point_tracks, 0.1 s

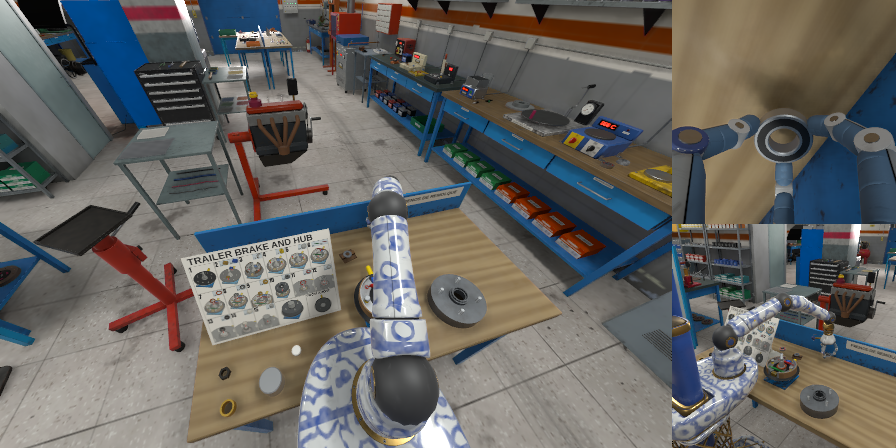R 198 21 1023, 0 66 75, -24 -73 64, 48, tips 0 -33 146, 28 16 146, -27 16 146. Base. Head -15 46. Camera 1616, 0 -70 -72
0: (382.6, 209.2, 0.932)
1: (381.0, 233.4, 1.001)
2: (375.7, 222.2, 1.044)
3: (0.000, -0.033, 0.146)
4: (0.028, 0.016, 0.146)
5: (-0.027, 0.016, 0.146)
base: (0.000, 0.000, 0.000)
head: (-0.260, 0.799)

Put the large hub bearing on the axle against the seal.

0: (387.0, 211.6, 0.878)
1: (384.0, 235.9, 0.950)
2: (380.3, 226.5, 0.985)
3: (0.000, -0.008, 0.136)
4: (-0.003, -0.002, 0.129)
5: (0.004, -0.003, 0.129)
